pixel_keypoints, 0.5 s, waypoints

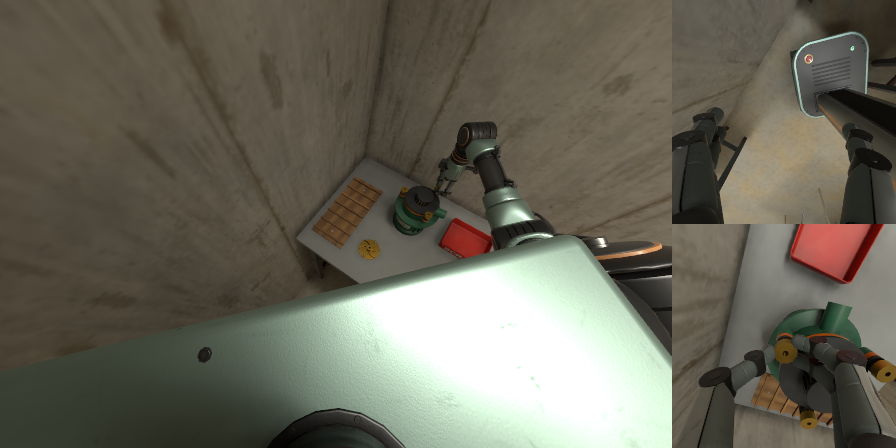R 374 -134 810, 0 44 90, -19 88 -43, 16, tips 0 -17 145, 12 16 146, -12 16 146. L -272 450 686, 0 44 90, 100 4 -2, 126, tips 0 75 146, 12 -74 147, -12 -74 147. Base. Camera 866, 0 -43 -90

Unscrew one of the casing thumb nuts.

R619409490609440488598446497t500497500i500505500m500505500 L394729499t500500500i500500500m500500500 B500500500
